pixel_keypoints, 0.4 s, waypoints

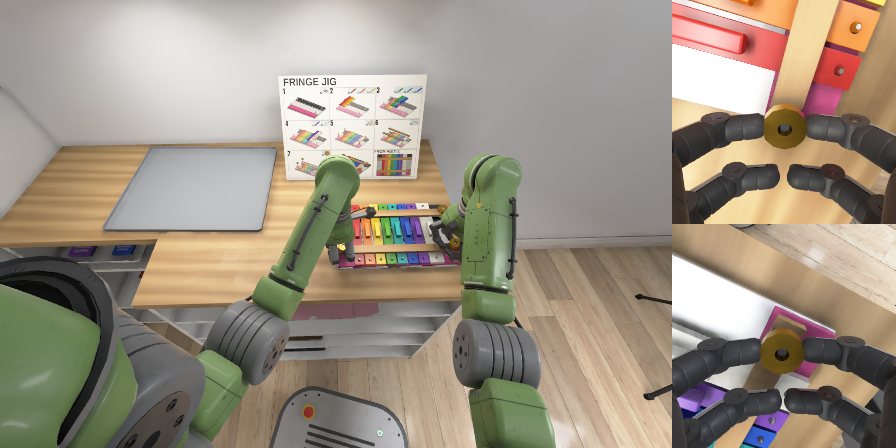R 288 63 731, 0 60 80, 49 70 -52, 21, tips 19 -19 129, 18 18 130, -18 7 126, -18 -10 126. L 2 66 729, 0 60 80, 27 77 -58, 21, tips 19 19 130, 18 -18 129, -18 -10 126, -18 10 127. Base. Camera 666, 0 -59 -81

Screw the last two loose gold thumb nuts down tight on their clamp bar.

R626484515610520508607532519t500507498i500487495m500497499r500503499 L501487515498534522504525506t499492497i500512496m500504499r500496499 B500500500
